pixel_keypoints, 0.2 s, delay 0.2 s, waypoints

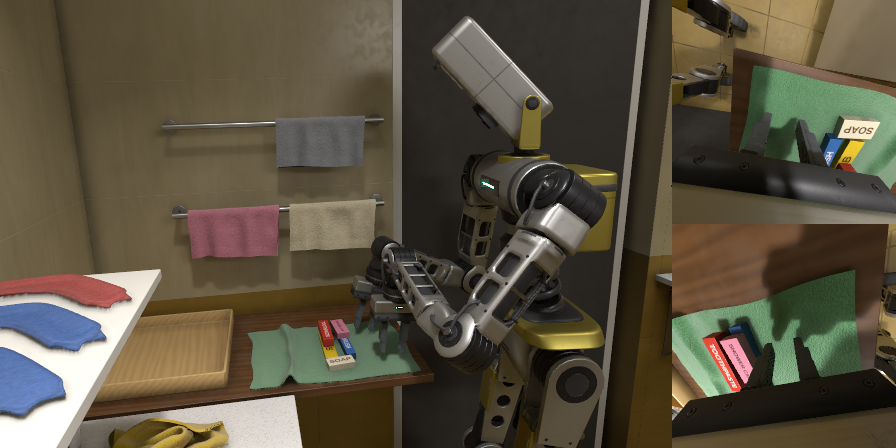R 74 264 1255, -26 95 17, 95 22 21, 27. L 131 286 1114, -7 98 21, -98 -3 -18, 35. Base. Camera 571, -3 -97 -23

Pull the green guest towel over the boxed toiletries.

R550578518533639519552642520 L566613504552685505575683505 B500500500
